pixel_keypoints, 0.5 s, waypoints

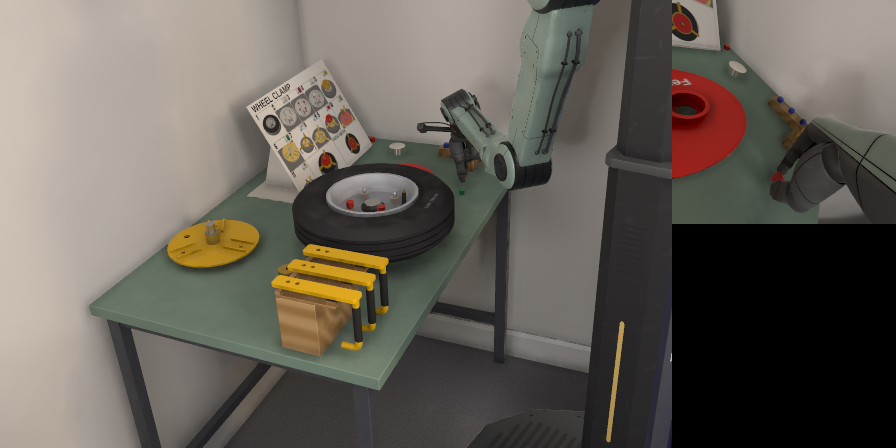R 344 -139 2048, 13 88 45, 31 -47 83, 4, tips 20 38 149, 22 69 150, 8 53 79, -13 51 71. Base. Camera 1647, -8 -88 -47

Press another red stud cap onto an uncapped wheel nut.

R641366495626426502628421499t500506498i500494498m500500500r500500499 B500500500
